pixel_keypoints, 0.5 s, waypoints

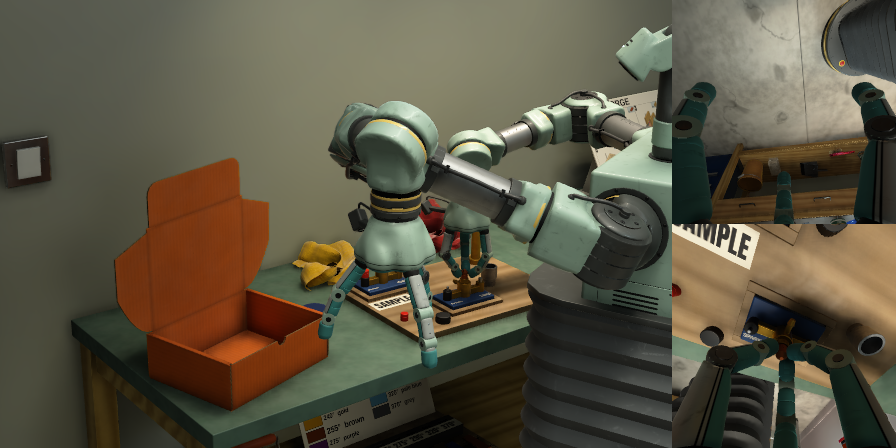R 255 91 2222, 0 94 33, 88 -16 44, 11, tips 0 -15 146, 7 8 144, -11 10 146. L 70 129 1364, 0 94 33, 53 -28 80, 142, tips 0 82 147, 71 -41 147, -71 -41 147. Base. Camera 913, 0 -94 -33

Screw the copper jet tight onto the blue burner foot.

R629481498627572493626561503t500499499i500501499m499501500 L558520499587623500522695500 B500501500
